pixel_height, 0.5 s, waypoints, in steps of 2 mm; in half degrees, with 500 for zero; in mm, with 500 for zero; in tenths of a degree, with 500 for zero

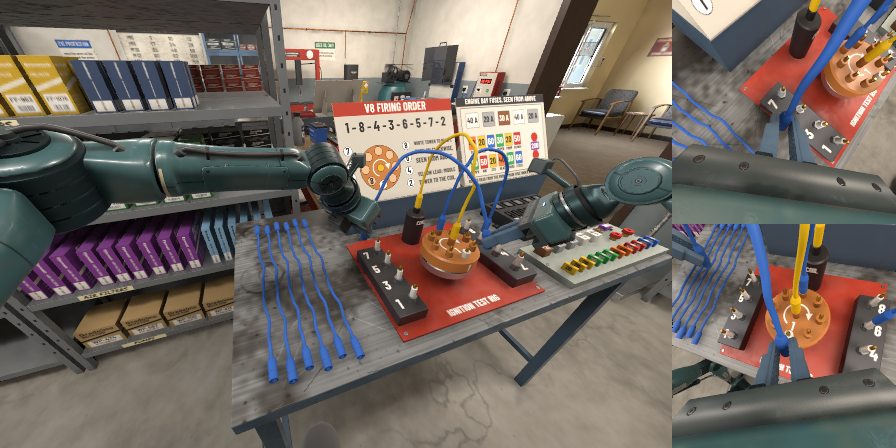R 316 291 382, -46 78 42, 67 0 74, 14. L 62 300 428, 38 83 42, 74 0 -68, 14. Base. Camera 1342, 0 55 83, 100 0 0

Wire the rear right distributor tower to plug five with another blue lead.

R475215527526499527486 L385237512515479488486 B500500500
